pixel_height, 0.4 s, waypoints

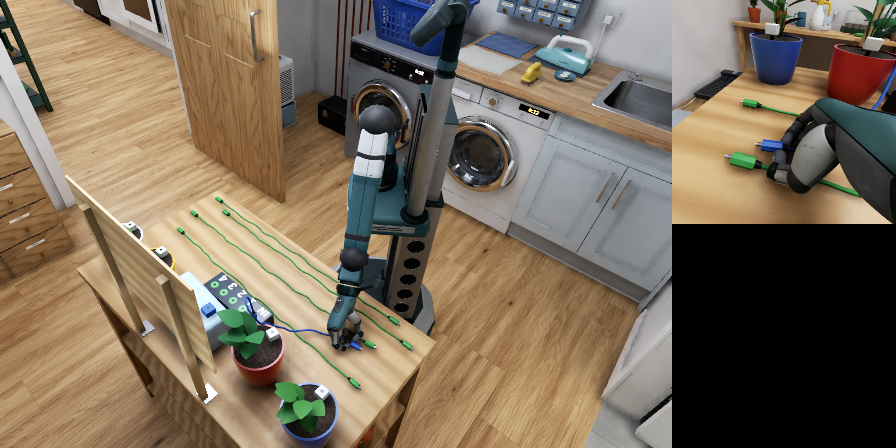R 84 1041 632, 37 82 -43, -76 0 -65, 3, tips 18 32 107, 19 56 108, 6 43 73. Base. Camera 1038, 3 69 73, 100 -4 0

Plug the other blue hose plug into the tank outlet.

R350346000500500500497t500510495i502491495m500500495 B500500500
